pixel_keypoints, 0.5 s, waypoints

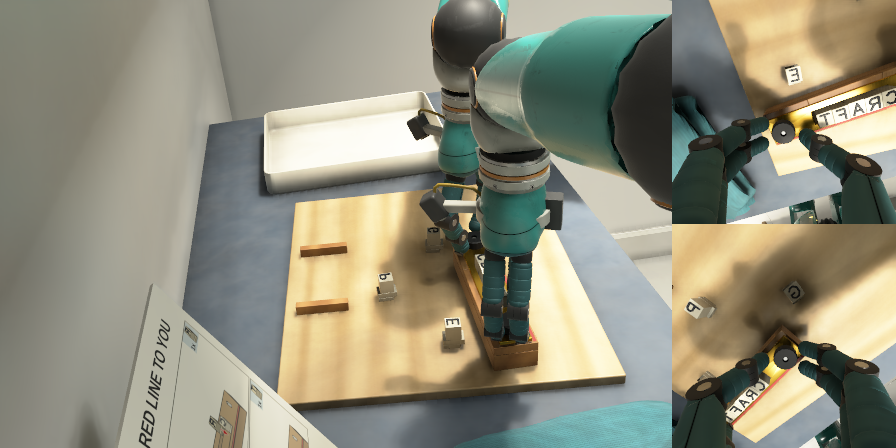R 158 9 851, 11 85 51, 66 -44 60, 30, tips 0 -24 146, 12 23 147, -12 23 147. L 172 86 717, 11 85 51, 33 -52 79, 31, tips 0 24 146, 12 -23 147, -12 -23 147. Base. Camera 526, -11 -85 -51

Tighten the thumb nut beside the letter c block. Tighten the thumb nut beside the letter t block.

R635369500648523496625498504t500500500i500500500m500500500 L673470501648616497697645505t500500500i500500500m500500500 B500500500
